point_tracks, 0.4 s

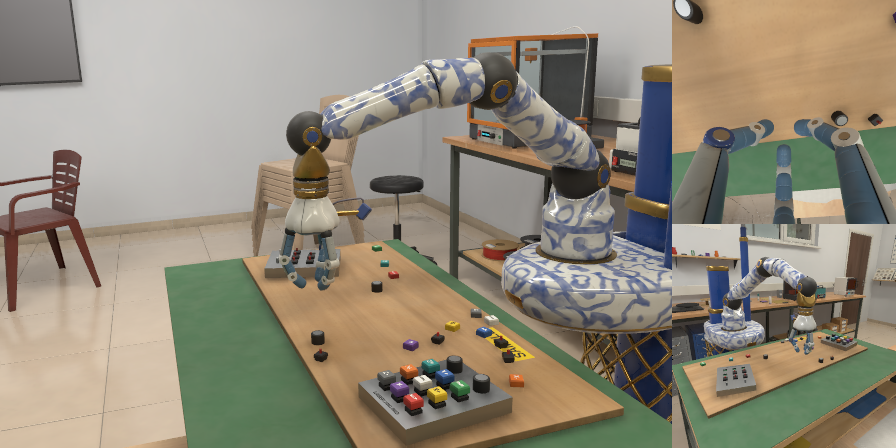R -37 95 1113, 3 97 26, -36 25 -90, 28, tips 0 -22 146, 19 11 146, -19 11 147. Base. Camera 462, -4 -97 -25
0: (311.0, 210.9, 1.082)
1: (318.9, 273.4, 1.135)
2: (308.0, 282.5, 1.092)
3: (0.000, -0.022, 0.146)
4: (0.019, 0.011, 0.146)
5: (-0.019, 0.011, 0.147)
base: (0.000, 0.000, 0.000)

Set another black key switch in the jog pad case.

0: (314.0, 234.7, 0.975)
1: (324.2, 303.1, 1.026)
2: (308.8, 313.8, 0.985)
3: (0.000, -0.022, 0.147)
5: (-0.020, 0.011, 0.147)
